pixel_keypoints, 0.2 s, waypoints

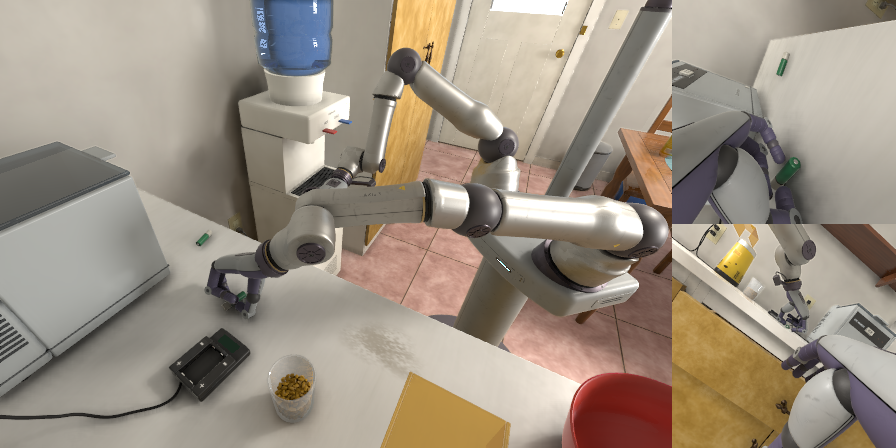R -37 9 932, -28 95 16, -40 3 -92, 106, tips 17 -12 136, 28 115 137, 6 116 138, -18 116 134. L -209 163 618, -37 90 25, 82 44 -36, 9, tips 17 -29 113, 25 -73 114, 6 -36 99, -11 -31 88. Camera 700, 3 -79 -61

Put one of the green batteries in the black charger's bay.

R498445500t500500500i500501500m500500500r500500500 L411544501398629501387617501t500500500i500500500m500500500r500500500
